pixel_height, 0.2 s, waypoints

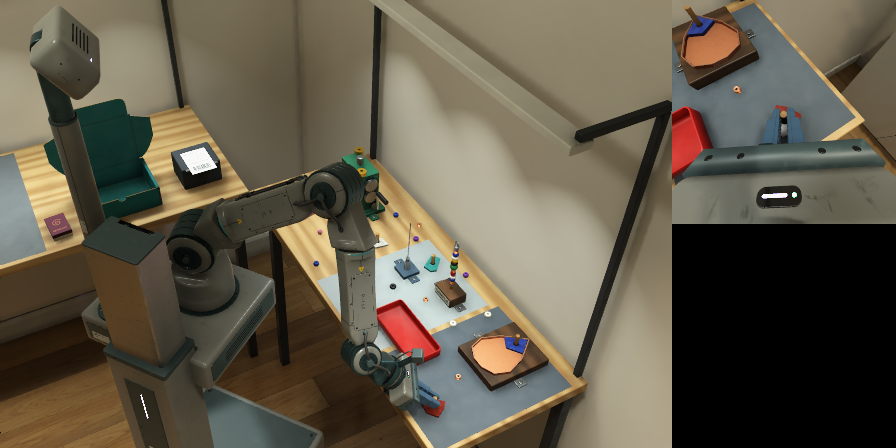R 208 1388 995, 72 69 -1, -1 -1 -100, 8. Base. Camera 1417, 0 66 75, 100 0 0

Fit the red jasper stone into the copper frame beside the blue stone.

R433395040500500500492 B500500500
